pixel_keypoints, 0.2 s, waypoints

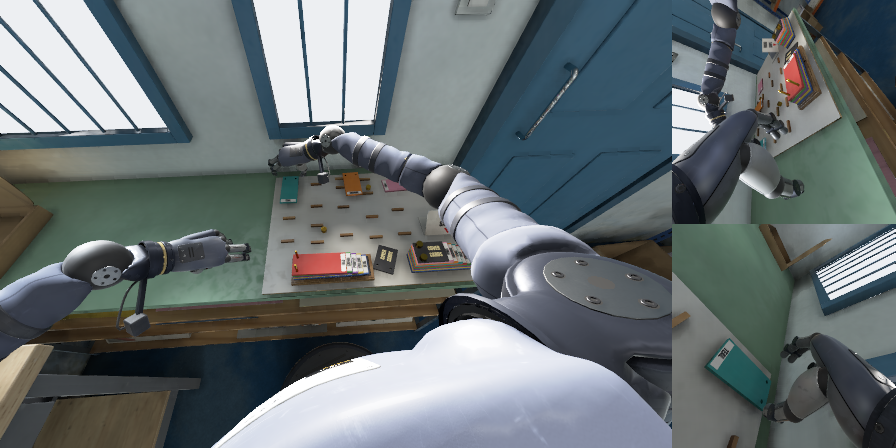R -158 -172 753, -25 22 94, -97 -6 -24, 72, tips 15 3 124, 24 90 125, 6 91 125, -10 40 66, -22 39 59. L -260 86 537, -5 21 98, -95 29 -11, 72, tips 15 -3 124, 24 -90 125, 6 -90 126, -10 -40 66, -21 -39 60. Base. Head -23 55. Camera 598, 0 -58 -82

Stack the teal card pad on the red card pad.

R452393520467427513437423521t500499500i500501500m500501500r500500500l500500500 L364547500t500500500i500500500m500500500r500500500l500500500 B500500500
